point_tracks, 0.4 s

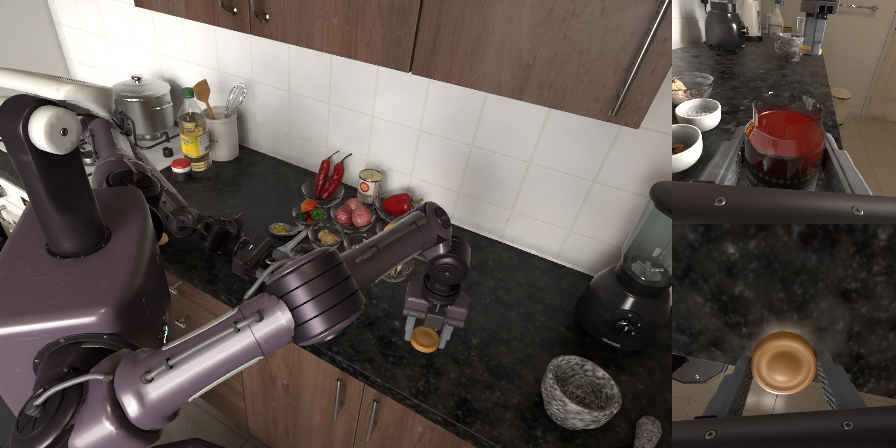R 178 225 859, -7 79 61, 97 19 -14, 56. L -112 117 1017, 89 42 -18, -40 54 -74, 61. Camera 792, 6 -79 -61
0: (437.2, 294.3, 0.786)
1: (405.3, 331.6, 0.864)
2: (443.7, 340.5, 0.853)
10: (244.2, 250.4, 1.038)
11: (279.0, 283.6, 0.987)
12: (295.7, 262.3, 1.047)

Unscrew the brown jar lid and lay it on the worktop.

0: (433.2, 326.4, 0.832)
1: (406.1, 359.4, 0.910)
2: (437.9, 367.3, 0.900)
10: (217.1, 233.5, 1.084)
11: (253.0, 261.1, 1.042)
12: (266.4, 243.6, 1.096)
